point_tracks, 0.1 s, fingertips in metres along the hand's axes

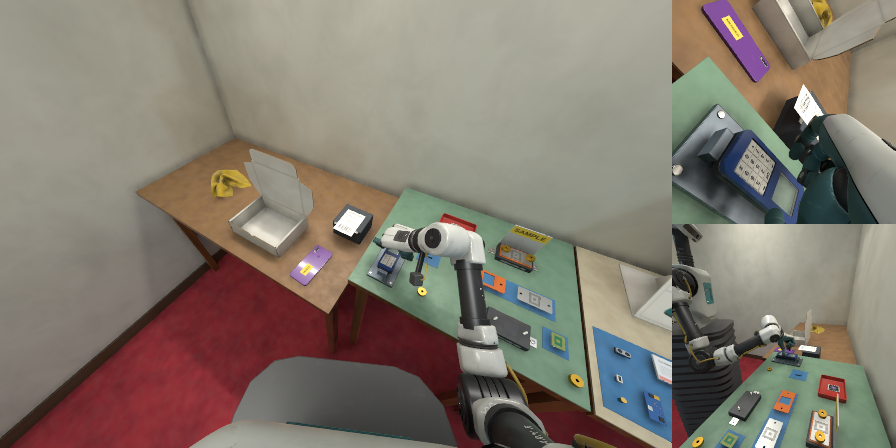R 177 88 697, 18 42 89, -85 -39 36, 33, tips 16 14 109, 15 80 110, 6 44 74, -10 40 65, -21 39 57. Base. Camera 629, 0 -66 -75
0: (394.0, 237.3, 0.590)
1: (400.0, 254.9, 0.688)
2: (384.0, 247.4, 0.707)
3 thumb: (0.016, 0.014, 0.109)
4 index: (0.015, 0.080, 0.110)
5 middle: (0.006, 0.044, 0.074)
6 ring: (-0.010, 0.040, 0.065)
7 little: (-0.021, 0.039, 0.057)
base: (0.000, 0.000, 0.000)

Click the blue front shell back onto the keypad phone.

0: (393.0, 239.5, 0.585)
1: (400.5, 253.8, 0.686)
2: (384.4, 246.3, 0.705)
6 ring: (-0.010, 0.040, 0.066)
7 little: (-0.021, 0.039, 0.059)
